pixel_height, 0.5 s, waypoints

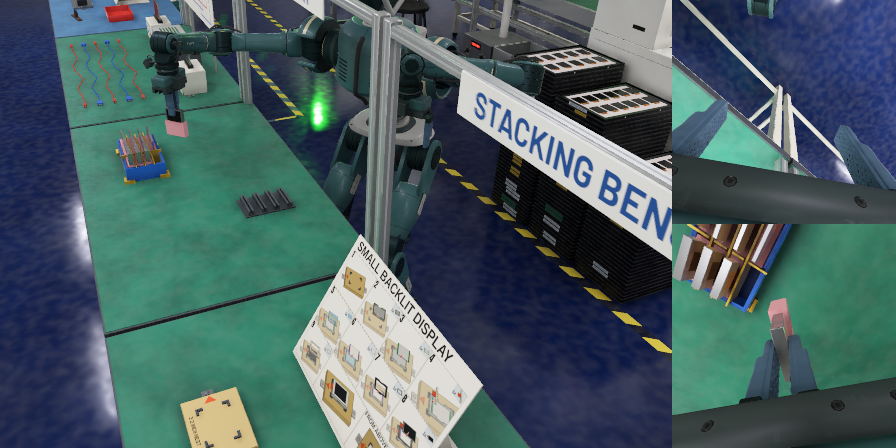R -492 765 1786, 0 100 0, 38 -1 92, 11. L 189 729 1527, 0 100 0, 84 0 -55, 110. Base. Camera 960, 0 55 83, 100 0 0

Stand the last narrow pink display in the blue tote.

R152114190500574501497 L405136230 B500500500
